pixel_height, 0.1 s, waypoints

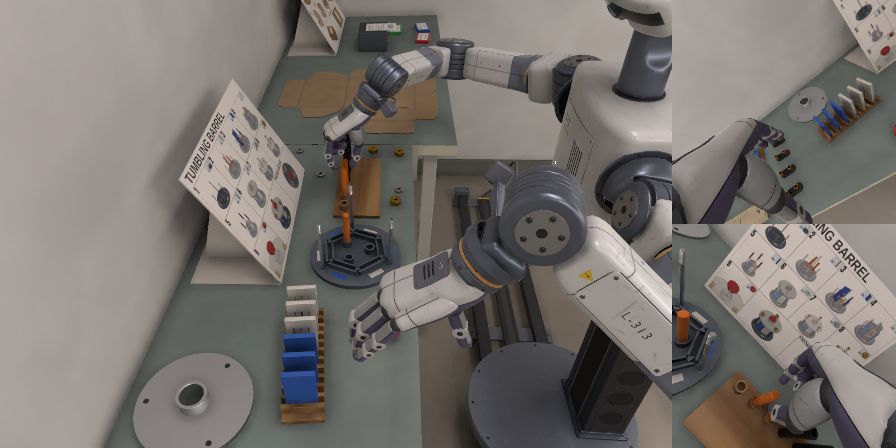R -17 658 1022, 0 100 0, -99 0 -16, 15, tips 15 26 124, 15 68 126, 7 43 74, -10 40 66, -21 39 60. L 64 487 383, 0 100 0, 100 0 -10, 96, tips 15 12 123, 21 -106 124, 4 -106 125, -13 -107 122, -28 -104 102. Base. Camera 771, -3 63 77, 100 5 0

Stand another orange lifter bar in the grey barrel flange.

R343169094500500500492t500505500i500494500m500500500r500500500l500500500 B500500500
